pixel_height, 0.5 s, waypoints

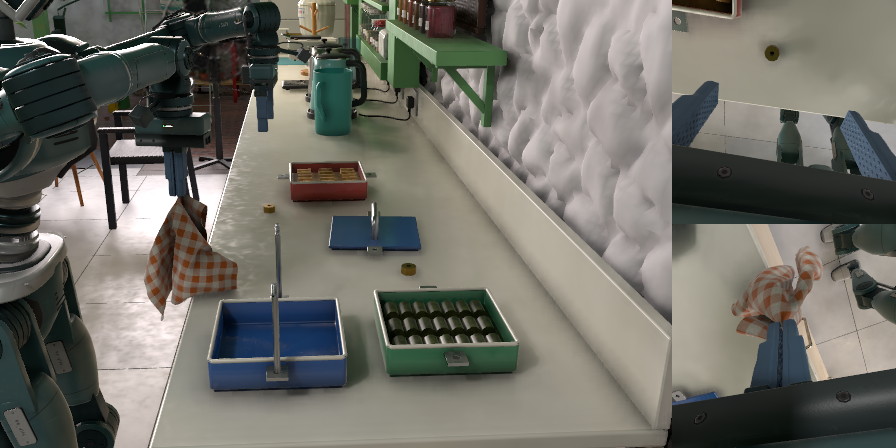R -258 349 1141, 0 100 -1, -99 0 12, 1. L -149 320 1539, 0 100 1, -2 1 -100, 110. Base. Camera 534, 0 34 94, 100 0 0

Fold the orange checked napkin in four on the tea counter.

R177188184500500500499 L265119215500500500500 B500488504
